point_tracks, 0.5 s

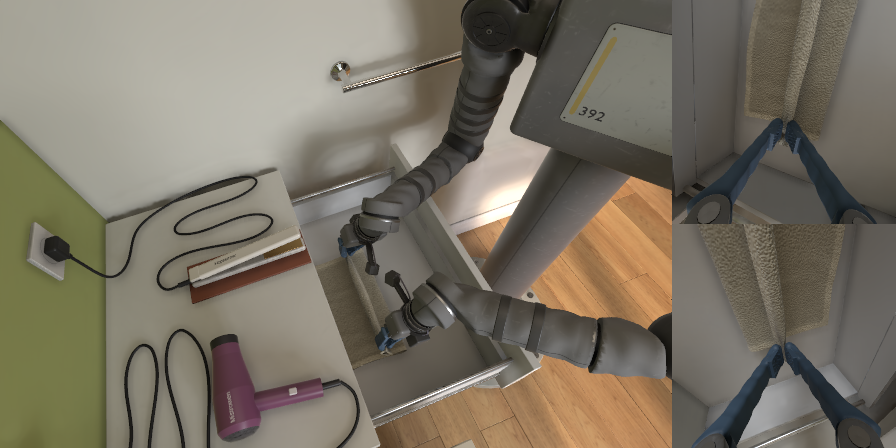R 29 70 983, -25 36 90, -92 19 -33, 3. L 112 269 845, -29 54 79, 91 -11 41, 5. Camera 1536, -7 -55 -83
0: (360.0, 234.2, 0.876)
1: (349.7, 248.1, 0.987)
2: (341.9, 249.9, 0.980)
10: (407.1, 322.9, 0.750)
11: (388.4, 338.8, 0.850)
12: (379.1, 341.4, 0.840)

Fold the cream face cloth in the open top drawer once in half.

0: (335.0, 250.4, 0.900)
1: (326.9, 262.6, 1.011)
2: (320.1, 264.2, 1.004)
10: (378.1, 339.2, 0.775)
11: (361.0, 353.3, 0.873)
12: (353.5, 355.4, 0.864)
